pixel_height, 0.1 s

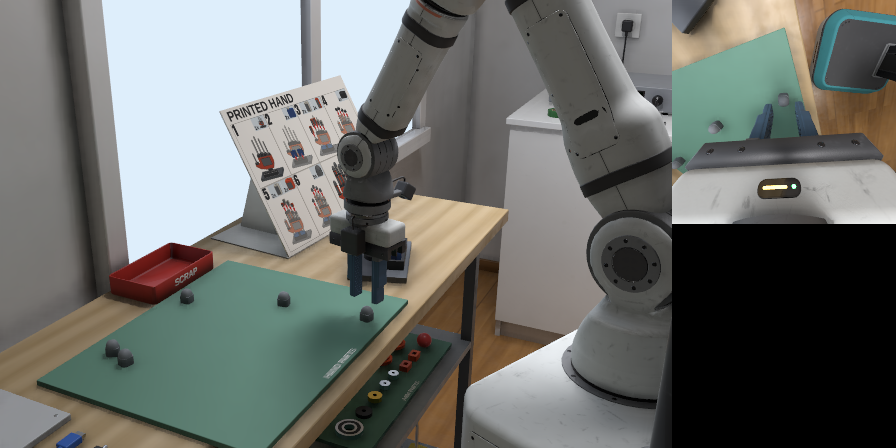R 47 542 1114, 1 100 0, 77 -1 -64, 32. Base. Camera 600, 0 36 93, 100 0 0

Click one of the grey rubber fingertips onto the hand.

R366299044500500500500 B500500500
